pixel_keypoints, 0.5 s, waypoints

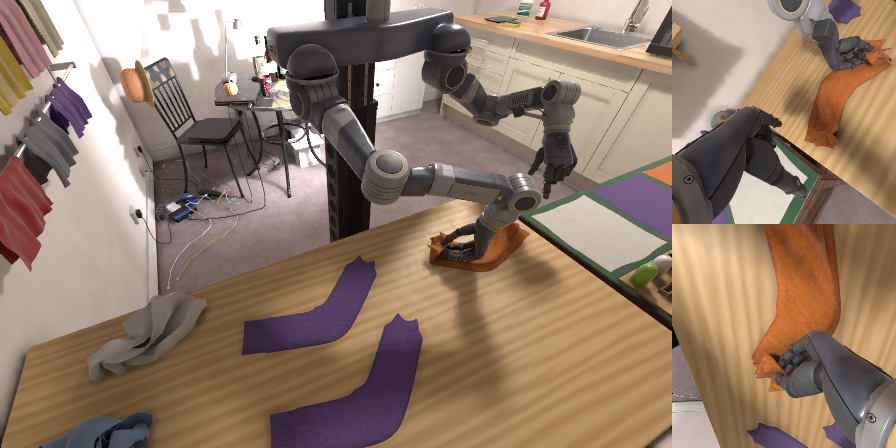R 302 56 860, -80 25 54, 53 71 46, 2, tips 16 40 123, 21 57 125, 4 57 125, -12 53 122, -27 55 109. L 574 -115 886, 3 74 67, 9 -67 74, 70, tips 15 12 123, 15 -103 125, 6 -43 74, -10 -40 66, -22 -39 60. Base. Camera 1449, -3 -74 -67

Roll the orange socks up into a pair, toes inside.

R657516502610528504612533500t500501500i500499500r500503500l499503500 L719380500696426497706451504t500500500i500497499m500500500r500500500l500500500 B500500500
